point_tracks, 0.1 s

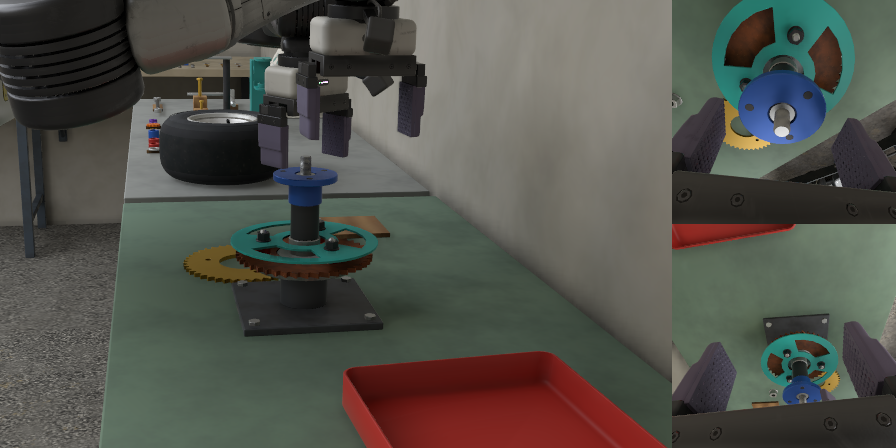R 24 -101 913, -2 96 26, -95 6 -29, 94. L -37 -89 1113, -3 96 27, -69 18 -70, 94. Base. Camera 418, 3 -96 -27
0: (362.8, 0.0, 0.881)
1: (411.8, 121.6, 0.929)
2: (304.2, 124.3, 0.896)
10: (306.4, 50.7, 1.080)
11: (270.6, 156.1, 1.073)
12: (336.6, 144.4, 1.153)
base: (0.000, 0.000, 0.000)

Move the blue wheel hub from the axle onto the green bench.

0: (363.0, 0.1, 0.882)
1: (411.9, 121.5, 0.930)
2: (304.5, 124.3, 0.897)
10: (306.1, 69.6, 1.088)
11: (270.9, 174.3, 1.081)
12: (336.2, 161.4, 1.161)
